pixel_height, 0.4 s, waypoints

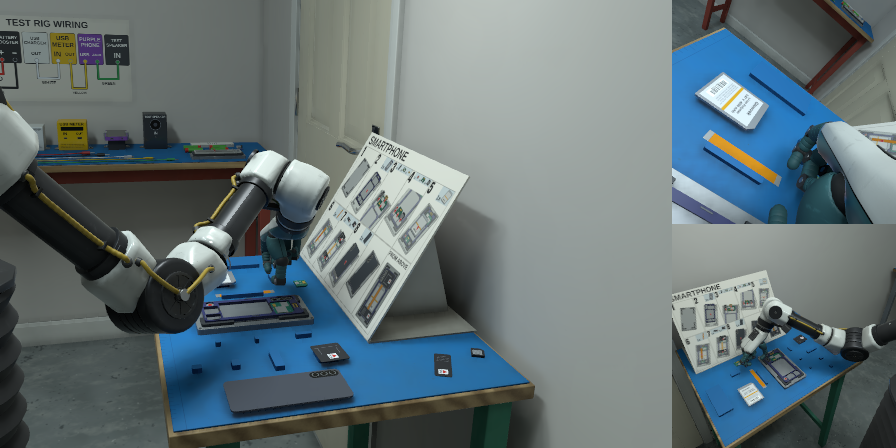R -98 449 1141, -4 100 -2, -32 0 95, 23, tips 16 20 107, 17 73 107, 6 43 74, -10 40 66, -21 39 59. Base. Camera 480, 1 28 96, 100 -4 0

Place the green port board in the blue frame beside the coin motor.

R303272027502499495500t501500501i500500500m500500500r500500500l500500500 B500500500
